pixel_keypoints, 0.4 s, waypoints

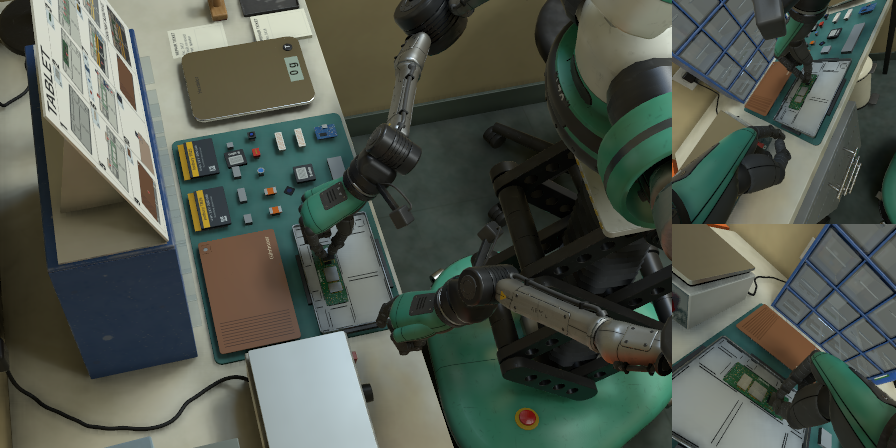R -15 40 1605, -1 58 81, -96 22 -17, 0, tips 15 38 124, 16 54 126, 7 45 65, -10 43 57, -22 42 52. L 123 167 1481, 12 60 79, 95 16 -27, 0, tips 32 -78 94, 29 -110 121, 5 -41 64, -10 -38 59, -22 -37 55. Base. Camera 1370, 1 -58 -82

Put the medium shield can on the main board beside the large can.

R491473500497539500484542501t501508497i502491497m500500500r500499500l501500500 L578601500590672500577668500t500500500i500500500m500500500r500501500l501500500 B500500500
